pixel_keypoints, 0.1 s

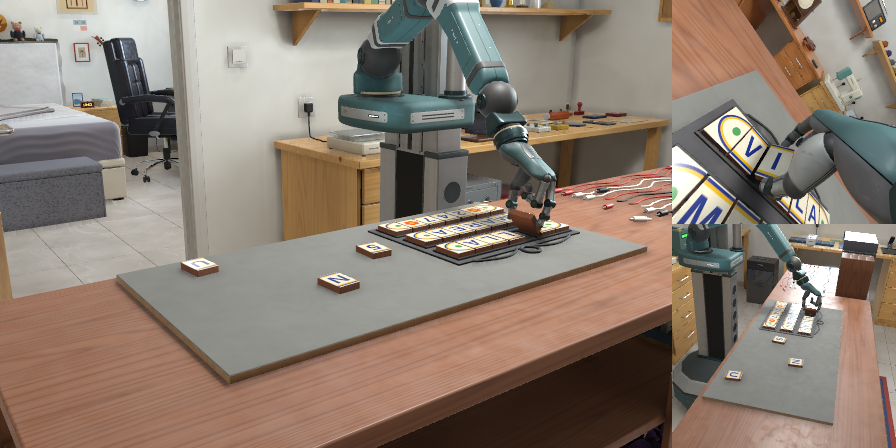R 359 -14 1265, -16 98 15, 57 22 -79, 35, tips 16 11 124, 15 78 125, 7 45 63. Base. Camera 384, -1 -96 -27

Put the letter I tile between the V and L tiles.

R702401502680491497696498507t500508499i501492499m500500501 B500500500
